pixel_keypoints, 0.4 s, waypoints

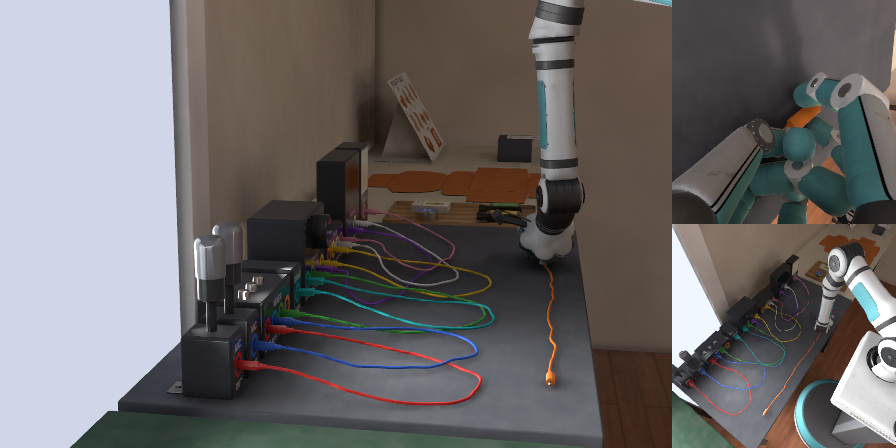R 406 71 2104, 2 49 87, 96 -27 13, 28, tips 0 20 125, 25 -8 146, 16 22 146, 16 -9 102, 23 9 78. Base. Camera 519, 0 -98 -21

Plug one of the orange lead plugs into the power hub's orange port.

R710510500686559500714546501t500518469i499499500m500500500r496492491l497498515
